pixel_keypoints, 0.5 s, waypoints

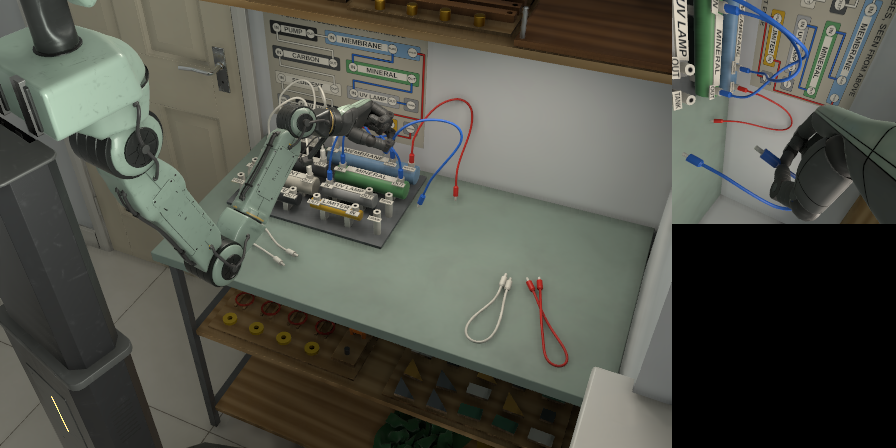R 140 -195 1712, 91 40 11, 19 -64 75, 0, tips 25 46 130, 25 62 131, 8 54 76, -13 52 67. Base. Camera 1249, -4 -76 -65

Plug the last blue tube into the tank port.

R517364547558402536561396535t502525483i505477483m500500500r500500500 B500500500
